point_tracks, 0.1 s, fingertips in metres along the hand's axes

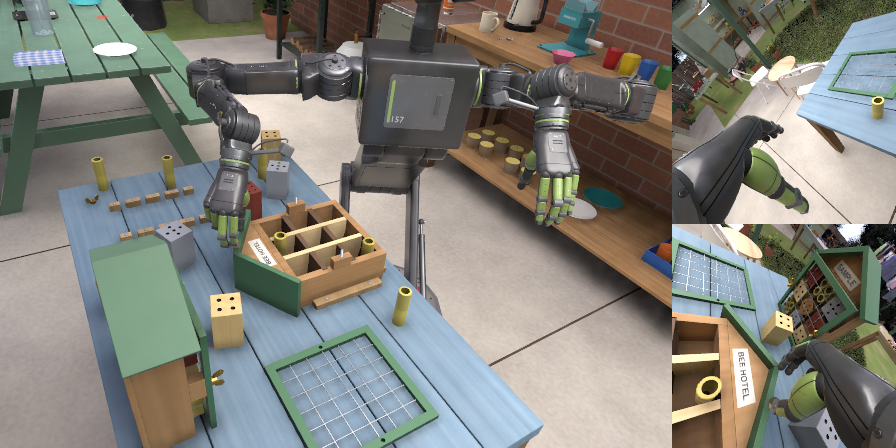R -211 22 1030, -7 80 60, -17 58 -80, 42, tips 15 18 125, 24 75 125, 7 76 126, -10 40 66, -21 39 60. L 382 -45 955, -8 80 60, -3 -60 80, 96, tips 15 12 123, 21 -106 124, 4 -106 125, -13 -107 122, -28 -104 102. Base. Camera 771, 8 -80 -60
0: (231.7, 185.1, 0.958)
1: (239.6, 224.6, 1.055)
2: (229.8, 242.3, 1.005)
3 thumb: (0.015, 0.018, 0.125)
4 index: (0.024, 0.075, 0.125)
5 middle: (0.007, 0.076, 0.126)
6 ring: (-0.010, 0.040, 0.066)
7 little: (-0.021, 0.039, 0.060)
10: (552.3, 144.9, 0.883)
11: (521.1, 183.7, 1.001)
12: (541.8, 217.4, 0.909)
13 thumb: (0.015, 0.012, 0.123)
14 index: (0.021, -0.106, 0.124)
15 middle: (0.004, -0.106, 0.125)
16 ring: (-0.013, -0.107, 0.122)
17 little: (-0.028, -0.104, 0.102)
base: (0.000, 0.000, 0.000)

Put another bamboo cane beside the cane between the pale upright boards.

0: (199.5, 190.9, 0.933)
1: (210.8, 231.1, 1.029)
2: (198.2, 249.3, 0.980)
5 middle: (0.006, 0.076, 0.126)
6 ring: (-0.010, 0.041, 0.065)
10: (552.2, 144.7, 0.883)
11: (521.0, 183.6, 1.001)
12: (541.7, 217.3, 0.909)
